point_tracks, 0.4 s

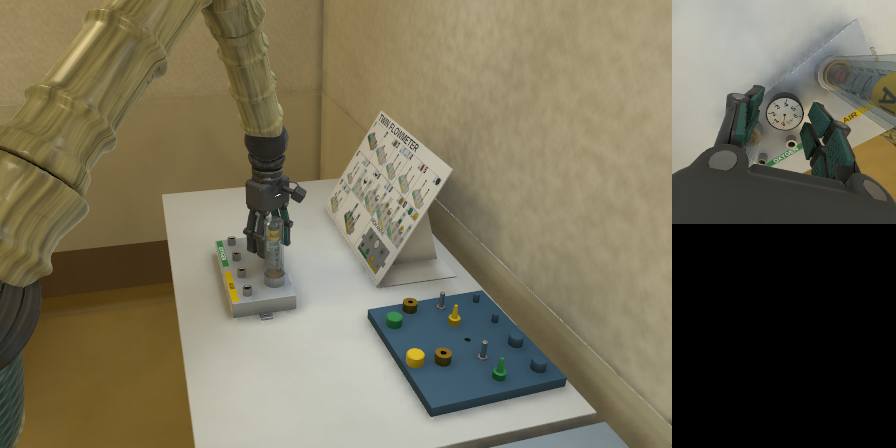R -144 37 1361, -3 89 45, -62 34 -70, 59. Base. Camera 743, 3 -89 -45
0: (266.8, 189.3, 1.307)
1: (280.5, 234.0, 1.389)
2: (254.8, 247.1, 1.334)
base: (0.000, 0.000, 0.000)

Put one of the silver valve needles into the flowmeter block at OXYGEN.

0: (266.0, 152.0, 1.269)
1: (280.1, 200.2, 1.351)
2: (253.7, 212.2, 1.295)
